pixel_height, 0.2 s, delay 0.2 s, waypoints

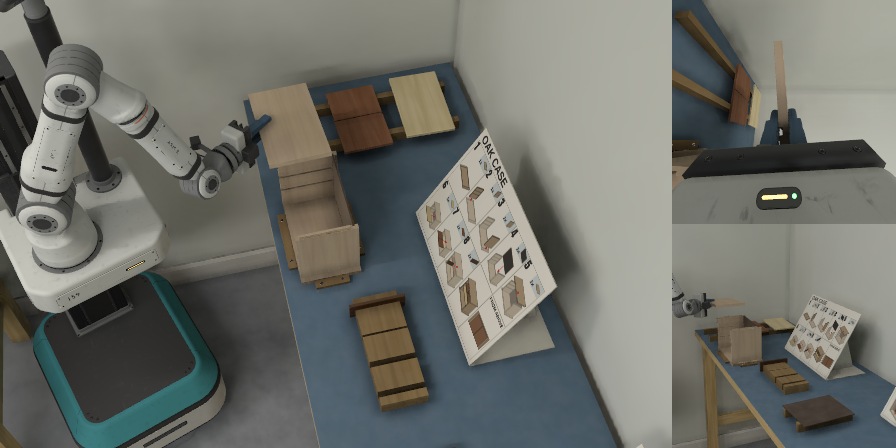R -218 1457 1351, 59 8 81, -1 -99 11, 12. Base. Camera 1680, -3 81 59, 100 4 0

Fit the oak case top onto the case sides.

R281158221501500499488 B500500500
